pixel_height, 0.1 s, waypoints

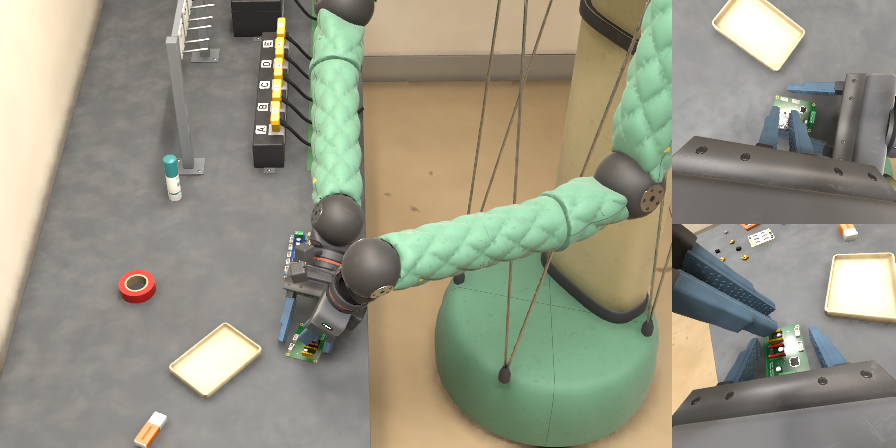R -70 1419 1196, -26 57 -78, -95 0 32, 68. L -63 1375 1179, -47 87 16, 32 0 95, 14. Camera 1434, -1 69 72, 100 1 0

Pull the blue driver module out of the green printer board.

R306341013499501499501 L308331059501499501486
